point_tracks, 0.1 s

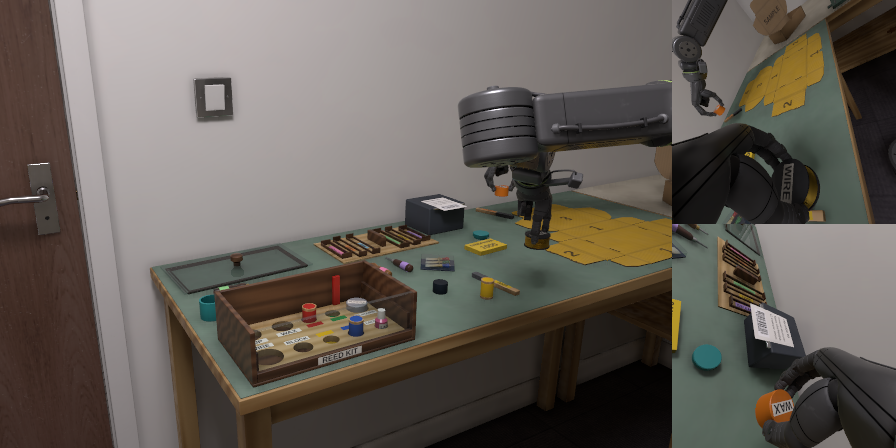R 445 -99 1559, 4 90 43, -96 -8 26, 30, tips 12 19 104, 20 61 105, 5 62 105, -9 36 47, -18 35 43. L 393 20 1137, -1 96 27, -46 24 -86, 41, tips 12 -13 105, 20 -67 105, 5 -67 105, -9 -36 47, -18 -35 42. Base. Camera 500, 0 -95 -31
0: (505.2, 142.9, 1.507)
1: (511.3, 186.6, 1.553)
2: (492.0, 185.5, 1.566)
3: (0.012, 0.019, 0.104)
4: (0.020, 0.061, 0.105)
5: (0.005, 0.062, 0.105)
6: (-0.009, 0.036, 0.047)
7: (-0.018, 0.035, 0.043)
10: (543.4, 172.7, 1.105)
11: (534.1, 237.6, 1.111)
12: (539.3, 229.6, 1.164)
13: (0.012, -0.013, 0.105)
14: (0.020, -0.067, 0.105)
15: (0.005, -0.067, 0.105)
16: (-0.009, -0.036, 0.047)
17: (-0.018, -0.035, 0.042)
base: (0.000, 0.000, 0.000)

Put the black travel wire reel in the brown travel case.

0: (505.7, 142.8, 1.508)
1: (508.7, 186.4, 1.555)
2: (495.3, 185.6, 1.564)
3: (0.012, 0.029, 0.101)
4: (0.019, 0.057, 0.104)
5: (0.005, 0.056, 0.103)
6: (-0.009, 0.035, 0.047)
10: (544.0, 172.5, 1.105)
11: (535.4, 236.3, 1.118)
12: (539.3, 230.2, 1.158)
13: (0.013, -0.029, 0.102)
14: (0.019, -0.059, 0.104)
15: (0.005, -0.058, 0.103)
16: (-0.008, -0.035, 0.047)
base: (0.002, 0.004, 0.002)
